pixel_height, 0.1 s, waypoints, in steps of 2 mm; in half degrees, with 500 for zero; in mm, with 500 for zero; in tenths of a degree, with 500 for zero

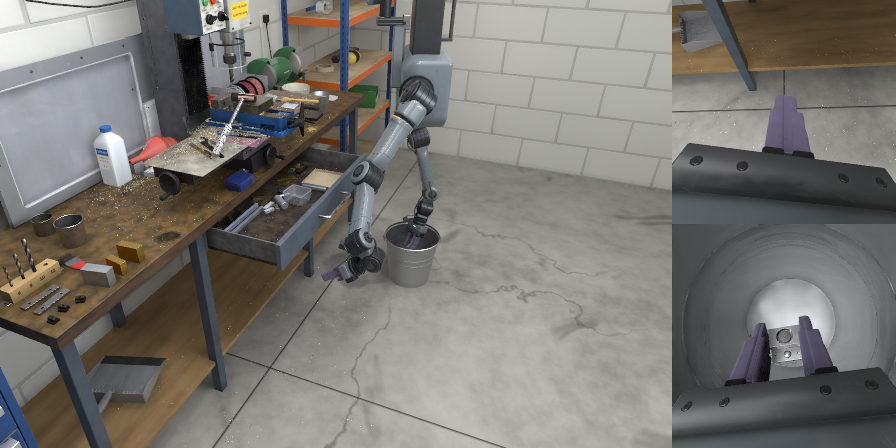R 374 1439 2166, -32 93 -21, -56 0 83, 33. L -37 1105 1463, -77 56 29, 48 21 85, 0. Base. Camera 1639, 0 52 86, 100 0 0

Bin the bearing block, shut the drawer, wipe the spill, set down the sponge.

R409247092500500500467 L325279258499499501500 B500500500
